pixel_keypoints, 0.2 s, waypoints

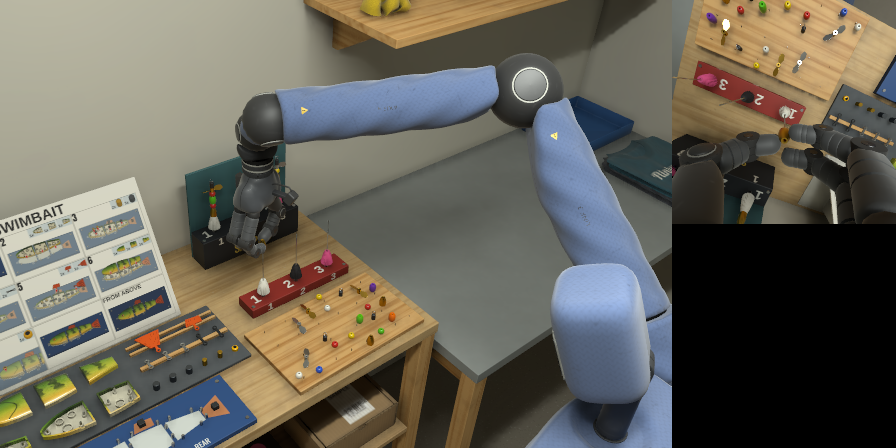R -156 42 1459, -5 81 59, -52 48 -71, 4, tips 0 -15 159, 15 15 161, -15 8 158. Base. Camera 1937, 5 -81 -59

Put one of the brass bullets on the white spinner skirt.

R422460502425529500420536503t500504497i500493497m500499500 B500500500
